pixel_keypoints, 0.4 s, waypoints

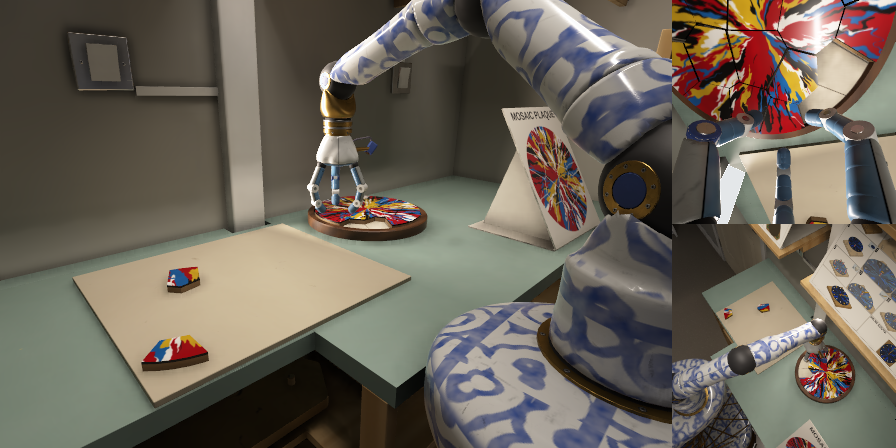R 1 -43 852, -1 94 33, 6 33 -94, 56, tips 0 -36 146, 31 18 147, -31 17 147. Base. Camera 294, 1 -95 -32

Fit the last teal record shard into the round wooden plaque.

R451382364457467382450486358t500495500i504503500m496503500 B500500500
